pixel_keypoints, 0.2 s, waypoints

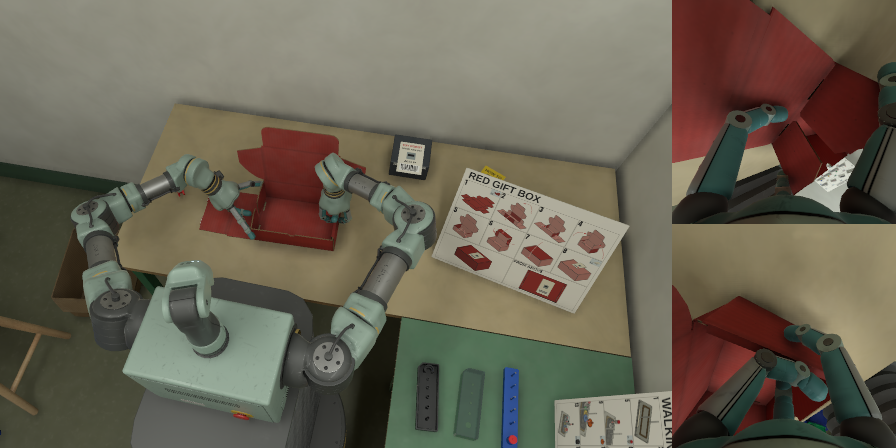R 3 -19 1544, 5 49 87, -16 87 -47, 21, tips 0 33 92, 10 3 146, -11 5 147. L -263 -33 1598, 55 48 69, 54 -83 14, 128, tips 0 103 135, 4 -1 143, -94 -57 130. Base. Camera 2163, 0 -48 -88

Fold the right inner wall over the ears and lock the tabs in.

R497461507500487504499498509t500498508i486495492m508496496 L387455504429454505399516504t500499502i514493506m504506506 B500500500
